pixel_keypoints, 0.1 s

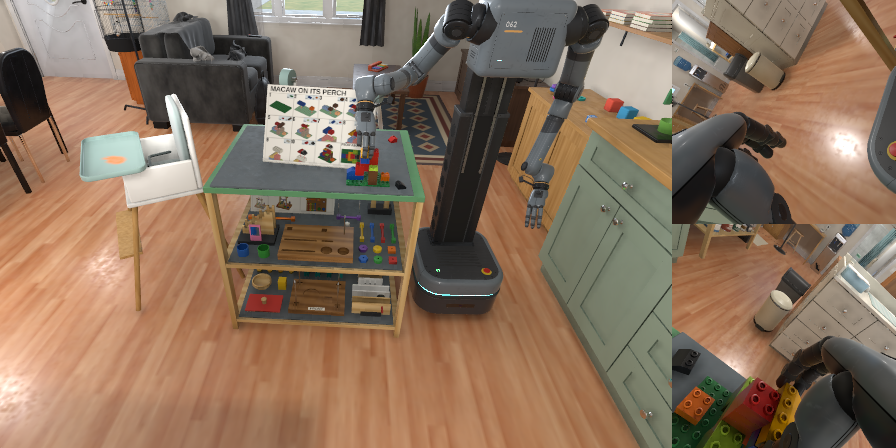R 113 -262 1374, -3 81 58, -4 58 -81, 57, tips 16 7 123, 27 81 124, 6 81 125, -14 43 56. L 885 -20 1730, 12 90 41, 53 -41 75, 96, tips 17 13 122, 29 -106 123, 6 -107 125, -18 -107 121. Base. Camera 1520, 2 -81 -59

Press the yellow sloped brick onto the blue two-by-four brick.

R532344504530387500530399509t503533495i499484498m500484497r500500500 L696455500695484500691500500i500500500m500500500 B500500500
